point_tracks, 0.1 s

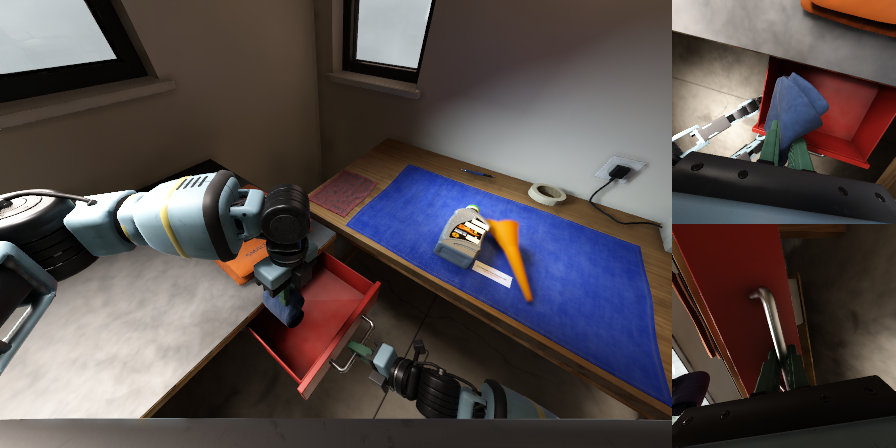R 49 318 572, -68 -2 73, 41 82 40, 12. L -98 149 462, -11 79 60, 60 -42 68, 12. Base. Head 0 46. Camera 1342, 0 -70 -72
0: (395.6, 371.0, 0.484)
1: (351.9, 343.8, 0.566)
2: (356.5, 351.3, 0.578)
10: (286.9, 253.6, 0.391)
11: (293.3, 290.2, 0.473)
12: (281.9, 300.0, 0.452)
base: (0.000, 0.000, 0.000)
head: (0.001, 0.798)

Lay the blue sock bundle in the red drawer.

0: (397.6, 371.9, 0.484)
1: (354.6, 346.4, 0.569)
2: (357.6, 351.1, 0.576)
10: (290.4, 270.2, 0.425)
11: (294.9, 302.4, 0.506)
12: (286.1, 310.5, 0.488)
head: (0.000, 0.798)
